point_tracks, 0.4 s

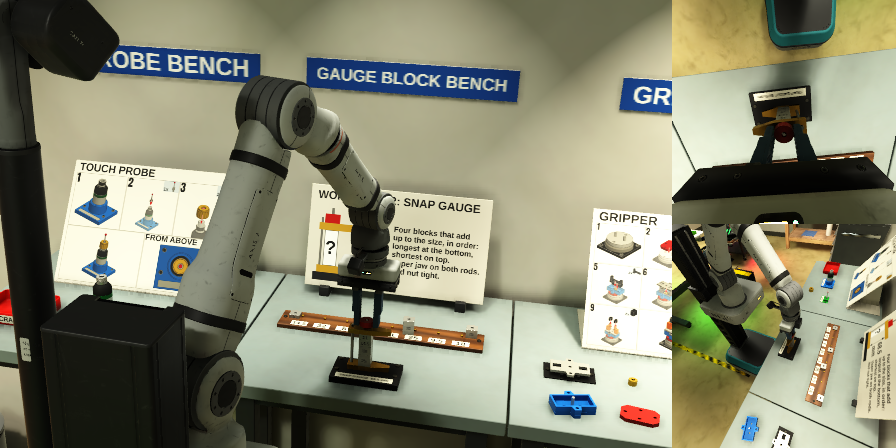R 59 182 1601, -3 94 35, -97 -11 22, 26. Camera 847, 3 -94 -35
0: (368.5, 260.4, 1.559)
1: (377.8, 319.7, 1.596)
2: (354.2, 316.4, 1.606)

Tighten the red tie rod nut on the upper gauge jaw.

0: (368.6, 260.3, 1.559)
1: (368.3, 320.2, 1.592)
2: (363.9, 315.8, 1.610)
